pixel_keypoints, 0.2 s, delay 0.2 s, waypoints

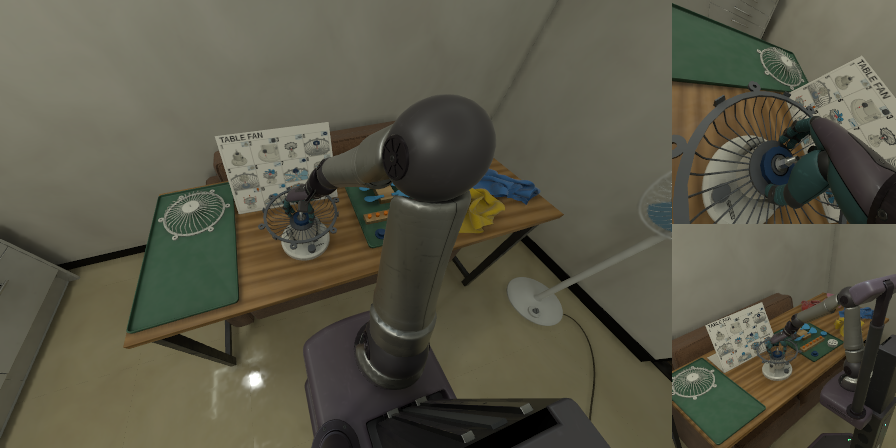R -116 -26 738, 0 62 78, -89 -35 28, 62, tips 15 8 124, 24 86 126, 6 86 126, -10 40 66, -21 39 60. Base. Camera 707, 0 -62 -79

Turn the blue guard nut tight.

R459446501477485520452487482t500500500i500500500m500500500r500500499l501500500 B500500500
